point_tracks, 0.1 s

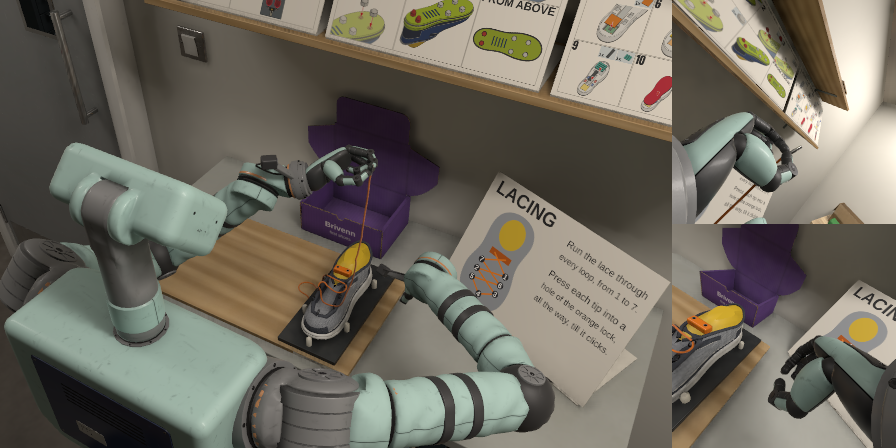R 143 143 1370, -32 62 72, 48 -55 69, 3, tips 15 28 90, 15 51 92, 6 37 62. L 61 -82 1089, 80 31 -52, -57 68 -47, 0, tips 15 -32 90, 16 -44 92, 5 -38 52. Base. Camera 1150, 0 -76 -65
0: (431.0, 259.1, 1.284)
1: (403.8, 297.4, 1.362)
2: (408.4, 290.4, 1.377)
3: (0.015, 0.028, 0.090)
4: (0.015, 0.051, 0.092)
5: (0.006, 0.037, 0.062)
10: (314.4, 152.8, 1.152)
11: (369.6, 175.7, 1.085)
12: (376.3, 167.7, 1.094)
13: (0.015, -0.032, 0.090)
14: (0.016, -0.044, 0.092)
15: (0.005, -0.038, 0.052)
base: (0.000, 0.000, 0.000)

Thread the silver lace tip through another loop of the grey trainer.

0: (431.0, 259.1, 1.284)
1: (403.9, 297.3, 1.362)
2: (408.4, 290.5, 1.377)
3: (0.015, 0.029, 0.090)
10: (314.5, 152.8, 1.152)
11: (369.7, 175.7, 1.085)
12: (376.4, 167.7, 1.094)
13: (0.015, -0.037, 0.087)
14: (0.017, -0.040, 0.089)
